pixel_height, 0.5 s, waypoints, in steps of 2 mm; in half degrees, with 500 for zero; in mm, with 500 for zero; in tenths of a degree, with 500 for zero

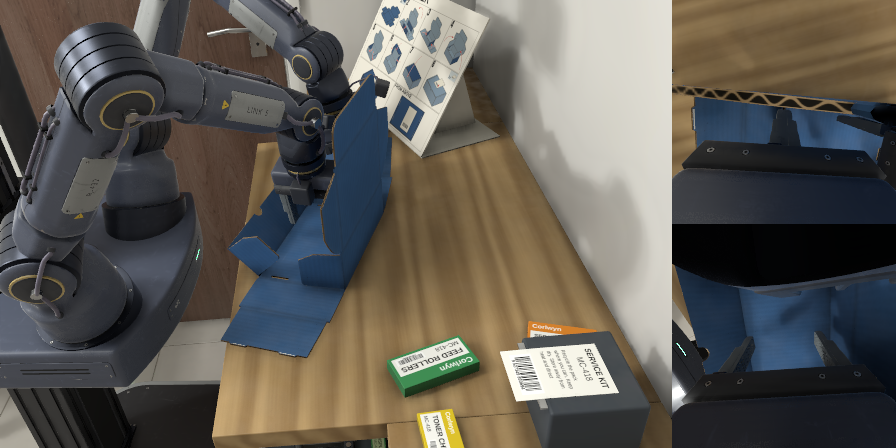R -80 609 908, 7 98 20, 94 0 -33, 86. L 0 576 993, 28 96 -9, -32 0 -95, 0. Base. Camera 1507, -5 56 82, 100 8 0

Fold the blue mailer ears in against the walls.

R280205481495501493499 L363176462500500500501 B500500500
